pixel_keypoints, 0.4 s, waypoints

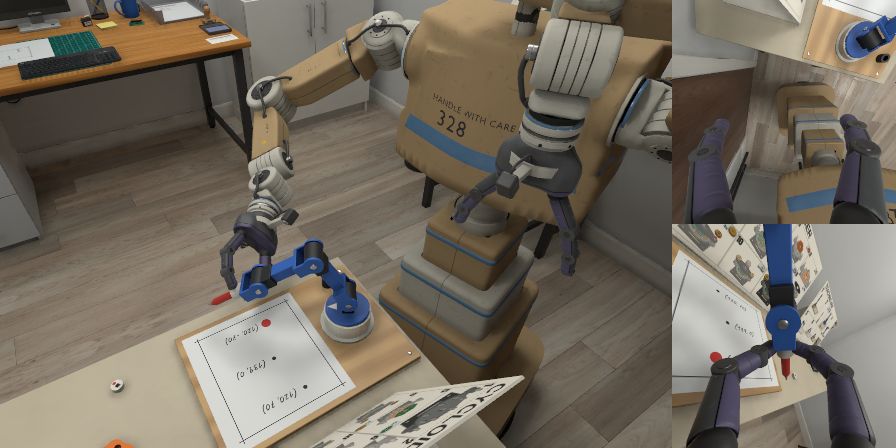R -153 101 725, -11 72 -68, -60 -60 -54, 14, tips 0 -15 145, 0 16 146. L 230 19 589, 0 76 65, -74 -44 51, 126, tips 0 75 146, 0 -74 147. Base. Camera 1422, 0 -76 -65

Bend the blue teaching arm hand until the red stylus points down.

R424513503416601500405594514t500516492i500475488 L700403500624484500730560500 B500500500
